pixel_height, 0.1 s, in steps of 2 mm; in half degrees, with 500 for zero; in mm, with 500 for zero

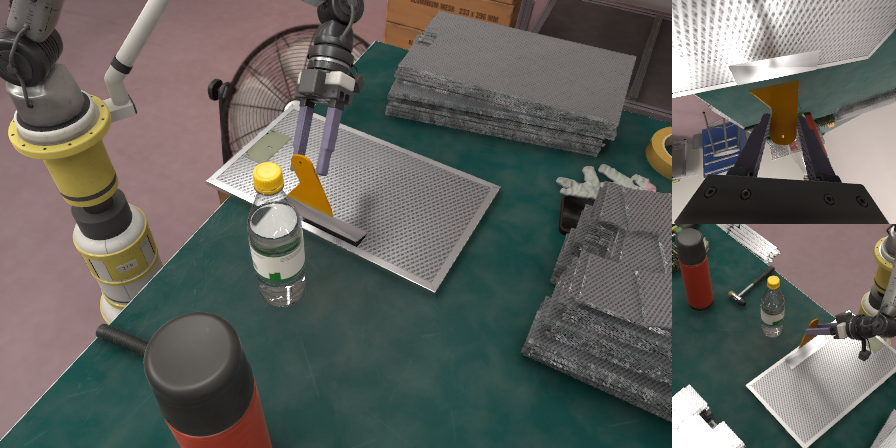R -43 569 618, -20 65 -74, 79 -34 -51, 39. Camera 1515, 0 75 66, 100 1 0

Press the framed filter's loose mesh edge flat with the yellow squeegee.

R315170469496500501491
